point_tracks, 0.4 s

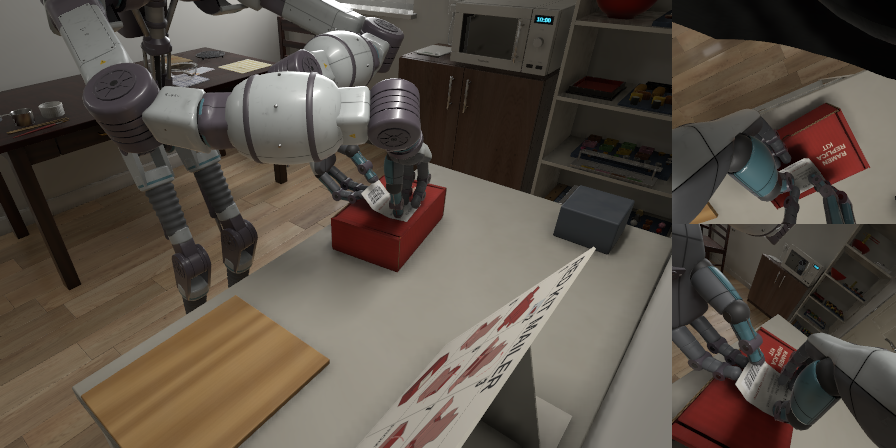R 136 -42 919, 2 84 55, 53 -47 70, 27, tips 21 33 153, 30 80 154, 6 81 154. L 61 -85 945, 78 60 -18, 37 -67 -64, 17, tips 21 -40 153, 30 -76 155, 6 -78 154. Base. Camera 565, -2 -84 -54
0: (407.1, 146.1, 0.854)
1: (397.7, 207.1, 0.903)
2: (407.8, 196.8, 0.936)
3: (0.021, 0.033, 0.153)
4: (0.030, 0.080, 0.154)
5: (0.006, 0.081, 0.154)
10: (319.4, 148.6, 0.967)
11: (368.2, 175.3, 0.934)
12: (360.9, 188.3, 0.957)
13: (0.021, -0.040, 0.153)
14: (0.030, -0.076, 0.155)
15: (0.006, -0.078, 0.154)
base: (0.000, 0.000, 0.000)

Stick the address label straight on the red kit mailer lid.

0: (406.5, 152.3, 0.859)
1: (397.5, 212.1, 0.910)
2: (407.4, 201.5, 0.943)
3: (0.021, 0.034, 0.153)
4: (0.030, 0.081, 0.154)
5: (0.006, 0.082, 0.155)
10: (303.6, 149.9, 0.994)
11: (349.8, 176.5, 0.959)
12: (343.5, 188.7, 0.983)
13: (0.021, -0.041, 0.153)
15: (0.006, -0.077, 0.155)
